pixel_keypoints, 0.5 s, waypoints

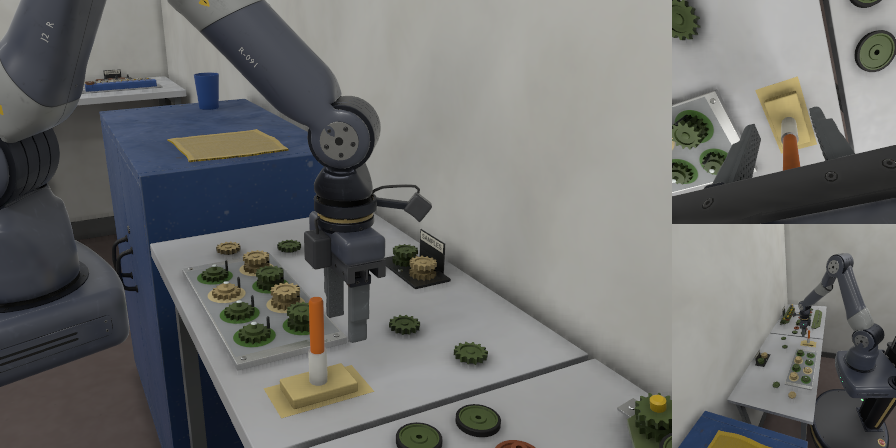R 12 112 780, 1 93 36, 40 32 -86, 54. Base. Camera 1275, -1 -93 -36

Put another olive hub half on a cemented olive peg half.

R627524579608633573636674577 B500500500
